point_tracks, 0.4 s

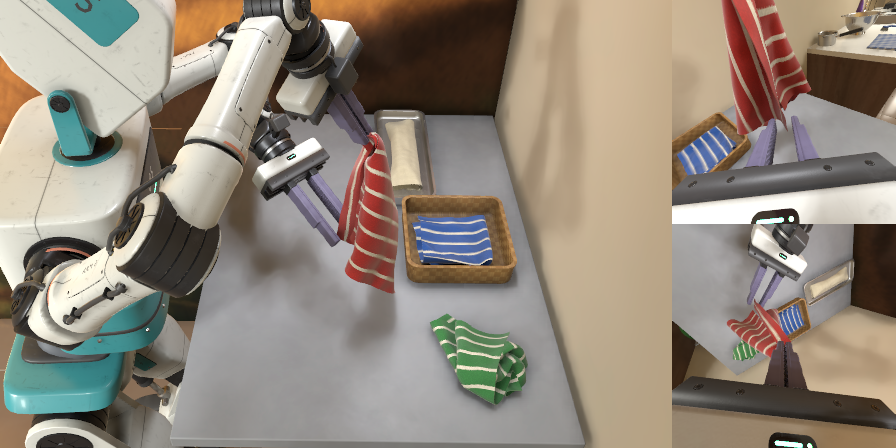R 36 -132 949, 40 44 80, 46 -85 24, 2. L 8 15 1113, 61 78 -13, -72 47 -50, 28. Base. Camera 938, 0 -73 -68
0: (326.0, 80.8, 0.853)
1: (356.4, 138.2, 0.947)
2: (363.4, 125.5, 0.952)
10: (297.4, 176.9, 1.129)
11: (329.3, 238.5, 1.101)
12: (349.6, 225.0, 1.125)
base: (0.000, 0.000, 0.000)

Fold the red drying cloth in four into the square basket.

0: (325.9, 80.5, 0.853)
1: (356.6, 137.6, 0.947)
2: (363.1, 125.7, 0.952)
10: (299.3, 179.5, 1.128)
11: (331.4, 241.1, 1.099)
12: (351.8, 227.4, 1.123)
